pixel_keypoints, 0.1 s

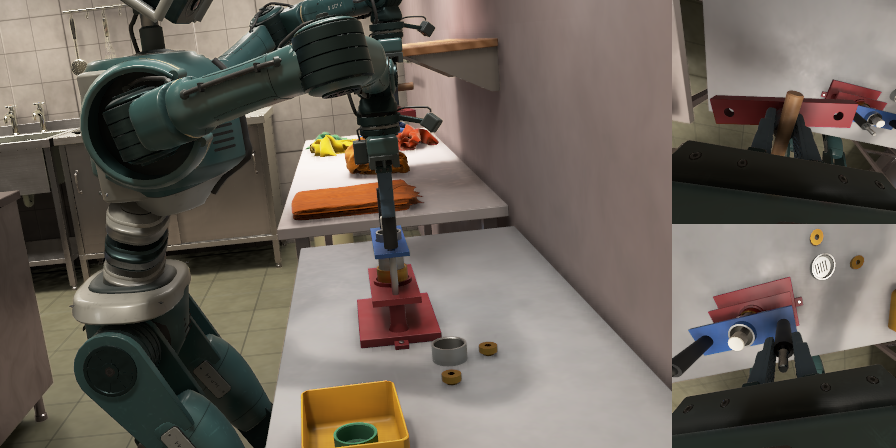R 83 -26 1285, 11 97 22, 0 22 -98, 22. L 116 -255 1614, 10 97 23, 0 23 -97, 22. Base. Camera 496, -11 -97 -22

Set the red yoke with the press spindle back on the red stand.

R543369500550477492551480508 L550222500555312506555311493 B500500500
